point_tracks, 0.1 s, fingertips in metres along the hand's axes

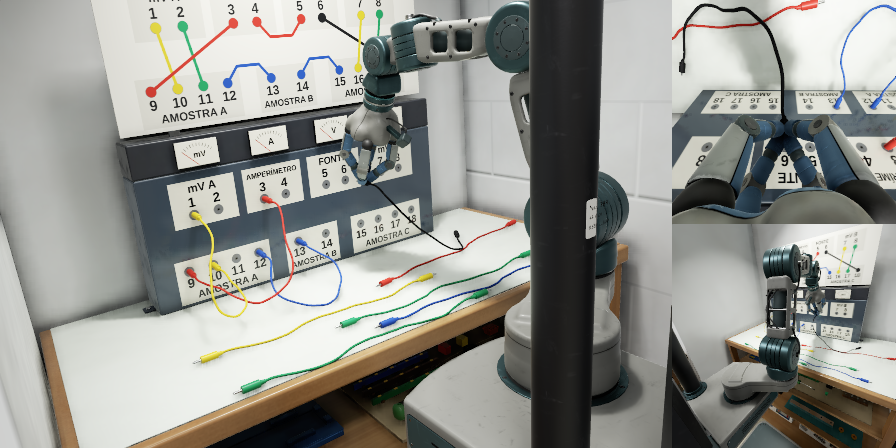R 60 -107 1168, -13 78 61, -96 -25 11, 2, tips 0 -12 157, 13 0 158, 0 8 155, -9 0 156. Base. Camera 441, -10 -95 -28
0: (373.0, 122.4, 1.094)
1: (368.1, 173.9, 1.167)
2: (358.2, 171.5, 1.169)
3 thumb: (0.000, -0.012, 0.157)
4 index: (0.013, 0.000, 0.158)
5 middle: (0.000, 0.008, 0.155)
6 ring: (-0.009, 0.000, 0.156)
base: (0.000, 0.000, 0.000)

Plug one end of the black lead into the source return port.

0: (369.0, 124.5, 1.106)
1: (363.9, 175.1, 1.179)
2: (354.8, 172.8, 1.181)
3 thumb: (0.000, 0.010, 0.143)
4 index: (-0.020, 0.000, 0.134)
5 middle: (0.000, -0.018, 0.135)
6 ring: (0.019, 0.000, 0.135)
